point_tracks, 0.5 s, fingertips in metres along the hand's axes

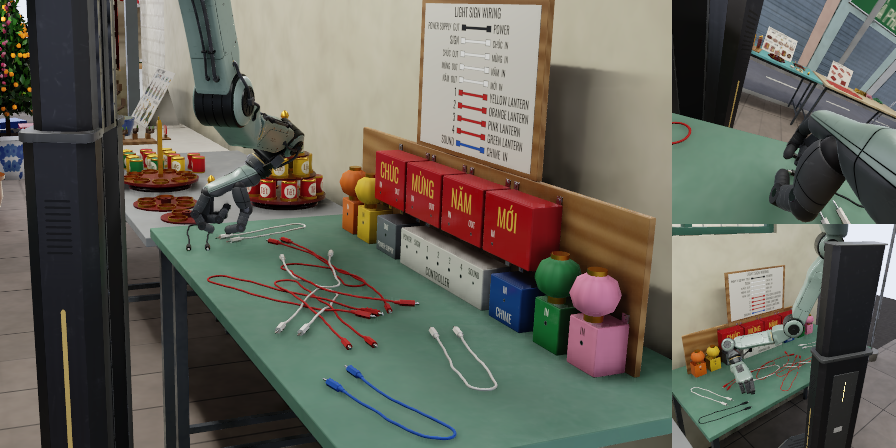R -258 24 2026, -10 99 3, -99 -10 -8, 9, tips 23 36 128, 24 77 130, 8 52 90, -13 48 80. Base. Camera 546, 2 -97 -23
0: (223.6, 179.7, 2.023)
1: (224.8, 234.5, 2.027)
2: (211.8, 233.2, 2.025)
3 thumb: (0.023, 0.036, 0.128)
4 index: (0.024, 0.077, 0.130)
5 middle: (0.008, 0.052, 0.090)
6 ring: (-0.013, 0.048, 0.080)
base: (0.000, 0.000, 0.000)

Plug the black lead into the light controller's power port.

0: (209.2, 175.3, 2.084)
1: (211.9, 228.3, 2.094)
2: (199.1, 227.5, 2.089)
4 index: (0.024, 0.076, 0.130)
6 ring: (-0.013, 0.048, 0.079)
